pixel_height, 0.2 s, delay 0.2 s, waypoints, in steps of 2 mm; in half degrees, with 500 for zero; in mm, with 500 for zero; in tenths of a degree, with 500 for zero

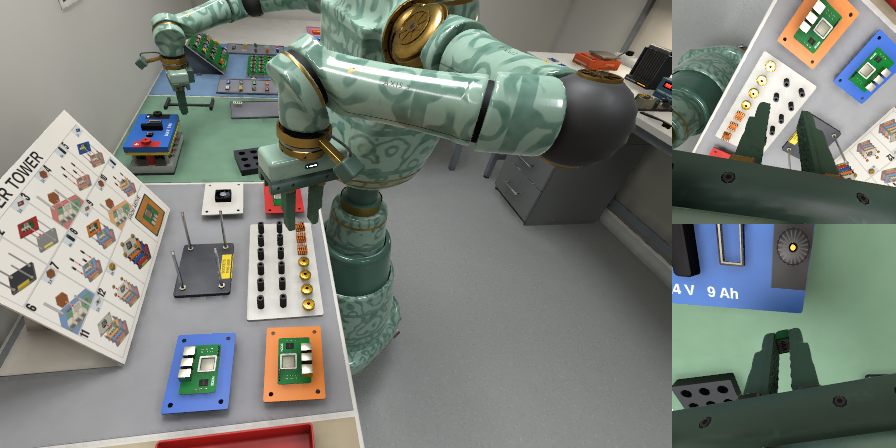R -419 507 1076, 1 100 1, -46 0 89, 12. L -21 363 429, 0 100 1, -87 0 -49, 28. Base. Camera 1488, 6 65 76, 100 -9 0

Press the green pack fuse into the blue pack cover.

R167109499499415500489 L300217562501500500500 B500500500
